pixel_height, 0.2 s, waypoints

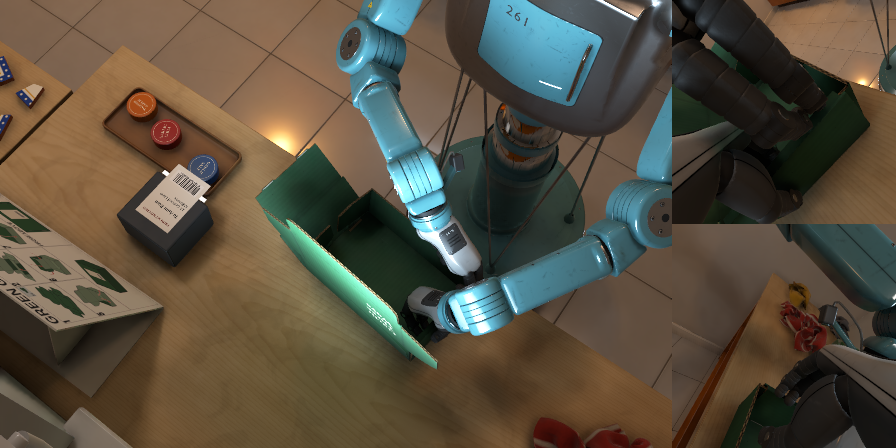R 167 1286 503, 2 100 -1, 57 -2 -82, 36, tips 15 21 124, 21 72 125, 4 72 125. L 126 1348 420, 3 96 -26, 73 -20 -66, 11, tips 15 -35 124, 21 -62 125, 4 -61 125. Base. Camera 1382, -2 91 42, 100 2 0

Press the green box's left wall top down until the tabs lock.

R453271089505500504501t500500500i500500501m500500500 L429332034504500504489t502483494i499510496m500507497 B500500500
